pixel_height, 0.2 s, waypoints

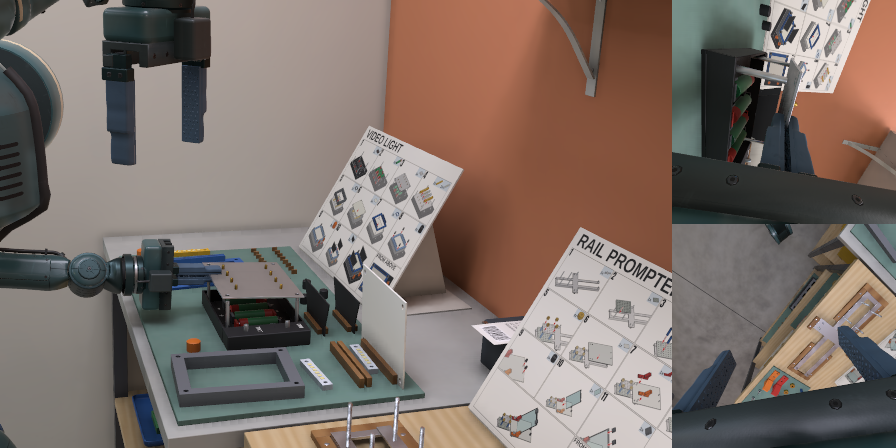R -156 175 869, 0 100 0, 37 0 93, 110. L -185 535 1525, 95 6 32, 5 -100 2, 2. Base. Camera 620, 1 28 96, 100 -4 0

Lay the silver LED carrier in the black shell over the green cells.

R159139444 L213276078500500499498 B500500500
